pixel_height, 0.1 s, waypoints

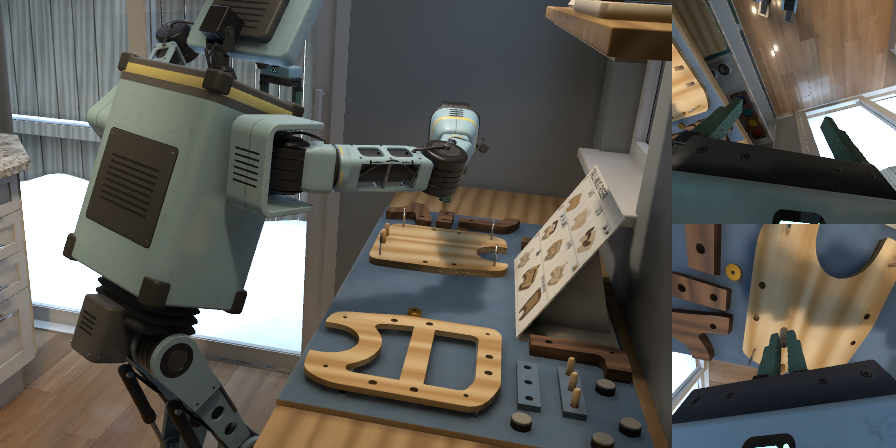R 306 497 1688, 0 100 -2, 28 -1 -96, 10. L -132 325 1824, 0 100 0, -73 0 68, 110. Base. Camera 638, 2 33 94, 100 -5 0

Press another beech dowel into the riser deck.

R438202106501500500490 L279111312500500500500 B500500500
